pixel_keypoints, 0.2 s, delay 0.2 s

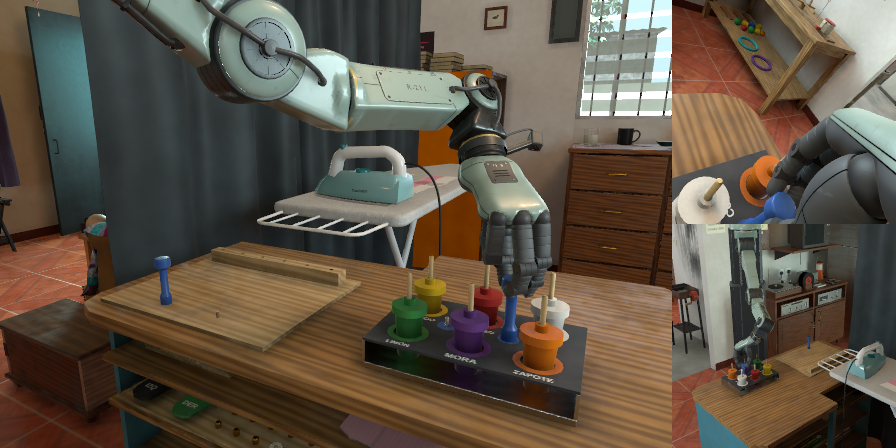R 234 74 612, 4 97 22, 7 22 -97, 19, tips 19 36 148, 31 73 150, 8 74 149, -14 51 67. Base. Camera 349, -1 -97 -23

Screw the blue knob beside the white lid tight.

R679445499668572495681585503t500499500i500501500m500501500r500500500 B500500500
